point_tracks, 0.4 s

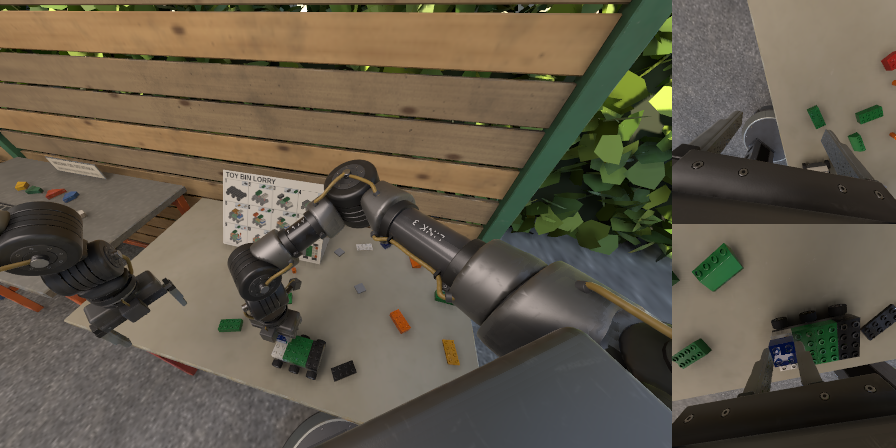R -143 295 599, 0 72 70, 96 19 -19, 30. L -419 222 519, 0 72 69, 63 -54 56, 110. Base. Camera 710, 0 -72 -70
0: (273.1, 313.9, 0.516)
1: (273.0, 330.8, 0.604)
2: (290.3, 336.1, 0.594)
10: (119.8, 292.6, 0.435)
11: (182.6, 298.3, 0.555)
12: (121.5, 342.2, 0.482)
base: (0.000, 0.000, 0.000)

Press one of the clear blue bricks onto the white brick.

0: (273.6, 314.6, 0.521)
1: (275.3, 331.9, 0.609)
2: (288.7, 335.9, 0.601)
10: (119.8, 292.6, 0.436)
11: (182.6, 298.3, 0.555)
12: (121.6, 342.2, 0.482)
